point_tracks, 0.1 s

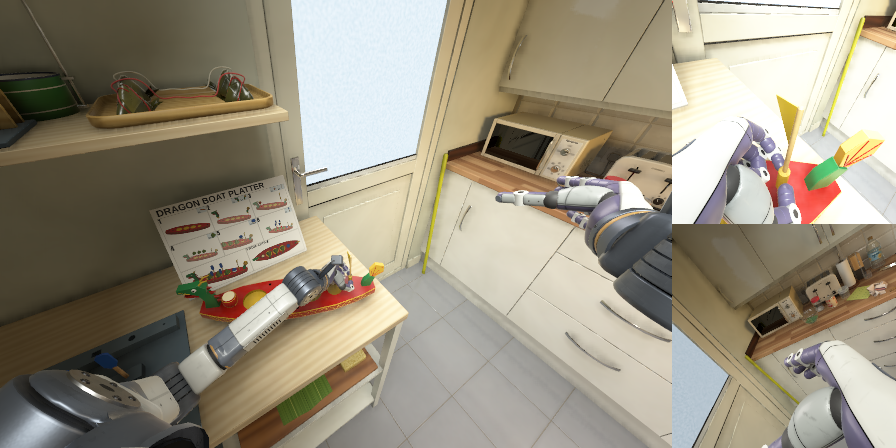R 299 -49 363, -29 -29 91, 95 -20 24, 96, tips 15 -12 123, 21 106 124, 4 106 125, -13 107 122, -28 104 102. L 50 175 757, 70 51 50, 15 58 -80, 6, tips 16 -31 106, 19 -60 108, 6 -44 67, -10 -42 59, -21 -41 54. Base. Head 24 38. Camera 673, 0 -79 -62
0: (656.1, 209.0, 0.253)
1: (505.4, 196.7, 0.349)
2: (564.5, 183.7, 0.377)
3: (0.015, -0.012, 0.123)
4: (0.021, 0.106, 0.124)
5: (0.004, 0.106, 0.125)
6: (-0.013, 0.107, 0.122)
7: (-0.028, 0.104, 0.102)
10: (322.9, 263.0, 0.697)
11: (351.9, 282.8, 0.746)
12: (350.2, 276.3, 0.767)
13: (0.016, -0.031, 0.106)
14: (0.019, -0.060, 0.108)
15: (0.006, -0.044, 0.067)
16: (-0.010, -0.042, 0.059)
17: (-0.021, -0.041, 0.054)
base: (0.000, 0.000, 0.000)
head: (0.416, 0.663)

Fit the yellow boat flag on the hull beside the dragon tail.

0: (656.4, 209.1, 0.253)
1: (505.6, 196.7, 0.349)
2: (564.7, 183.7, 0.377)
10: (322.9, 262.9, 0.697)
11: (352.3, 283.8, 0.742)
12: (350.0, 275.0, 0.771)
13: (0.017, -0.026, 0.106)
14: (0.018, -0.067, 0.107)
15: (0.006, -0.043, 0.071)
16: (-0.010, -0.040, 0.063)
17: (-0.021, -0.039, 0.057)
